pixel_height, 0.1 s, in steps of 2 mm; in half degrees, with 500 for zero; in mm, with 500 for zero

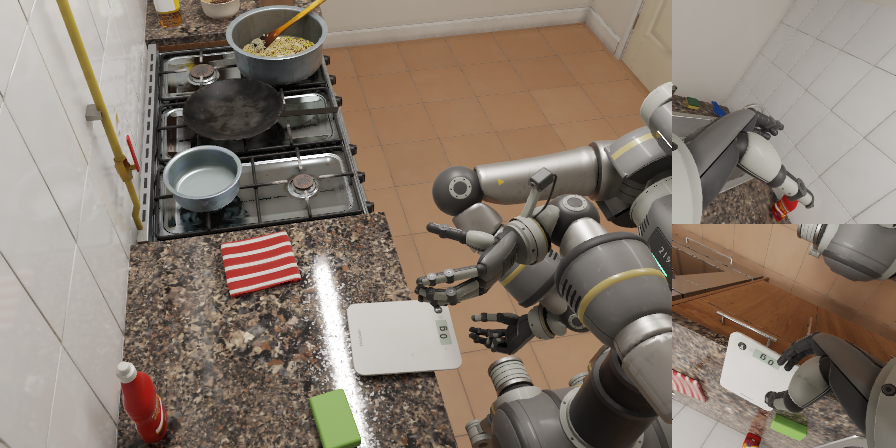R 272 1030 647, -98 8 18, 8 100 -2, 38, tips 13 14 104, 20 64 105, 5 64 105, -8 34 56, -18 33 50. L 116 603 484, -97 11 22, 23 4 97, 81, tips 13 10 103, 18 -89 104, 3 -90 105, -11 -90 102, -24 -88 86. Camera 2011, 0 75 67, 100 1 0

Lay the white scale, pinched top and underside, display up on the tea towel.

R475328486500500500501t500499500i500500500m500500500r500501500l500500500 L428254704
